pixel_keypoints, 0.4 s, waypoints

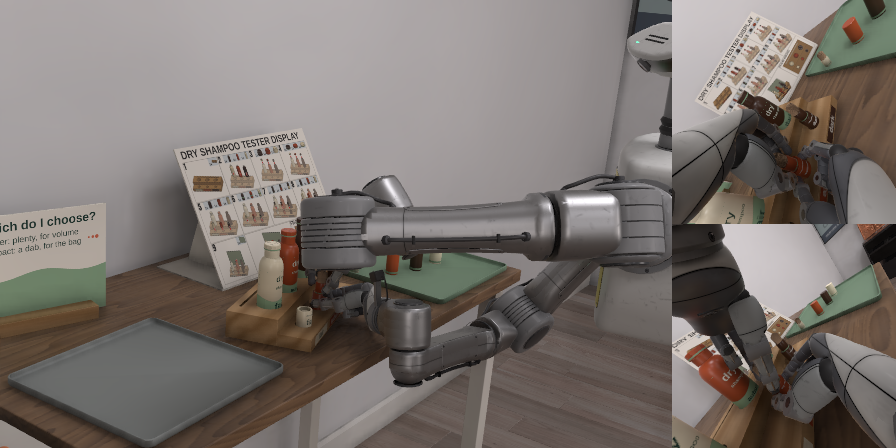R -27 143 1685, -91 8 40, 37 -24 90, 10, tips 16 32 134, 17 68 135, 7 49 68, -11 46 60. L -26 111 1674, -35 91 21, 47 36 -81, 27, tips 15 -30 134, 25 -73 135, 7 -73 135, -11 -44 71. Base. Camera 1497, 7 -96 -28

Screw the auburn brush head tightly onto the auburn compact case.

R544606501483613503487609498t507542479i507463481m500500500r500500500 L508500502490592505482581498t501492499i500511500m500509500r500500500 B500499500
